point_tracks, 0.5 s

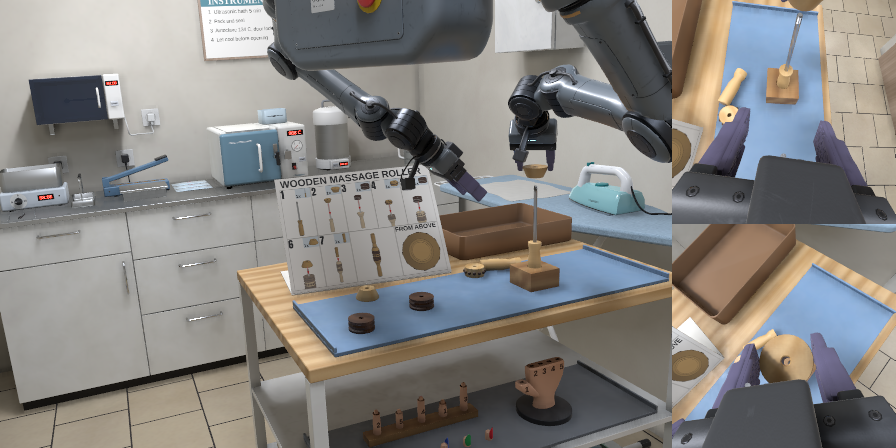R 451 -138 1392, 30 55 78, 92 4 -39, 54. L 300 -75 1368, 73 60 32, 23 23 -95, 69. Base. Camera 536, -6 -97 -25
0: (531.5, 126.4, 1.299)
1: (517.4, 162.1, 1.407)
2: (551.9, 162.1, 1.378)
10: (433.4, 154.9, 1.329)
11: (479.2, 192.9, 1.326)
12: (461.8, 185.9, 1.410)
base: (0.000, 0.000, 0.000)

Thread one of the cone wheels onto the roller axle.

0: (531.6, 132.1, 1.302)
1: (518.7, 167.3, 1.408)
2: (550.6, 167.4, 1.382)
10: (426.0, 166.8, 1.325)
11: (471.6, 205.1, 1.324)
12: (454.0, 197.4, 1.407)
